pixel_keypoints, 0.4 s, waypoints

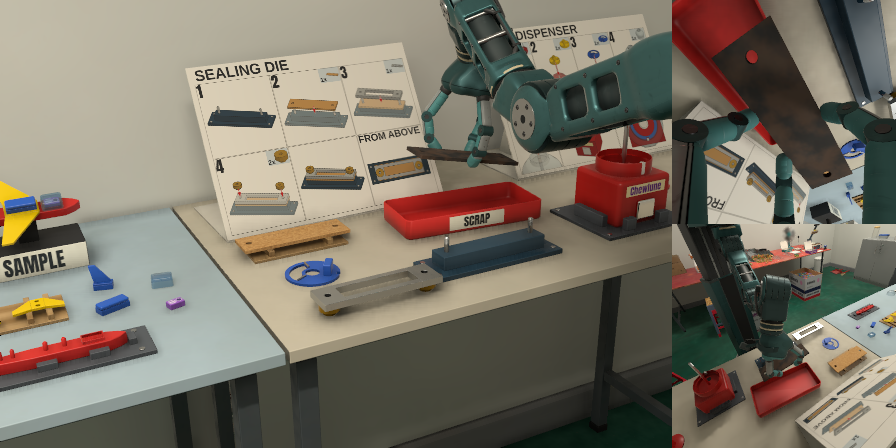R 200 -121 1331, -16 94 29, -62 13 -77, 63, tips 0 -36 151, 42 24 153, -30 17 151. Base. Camera 517, -4 -93 -37

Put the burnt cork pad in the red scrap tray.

R633317538625419530605421540t500504499i483490497m505497498 B500500500
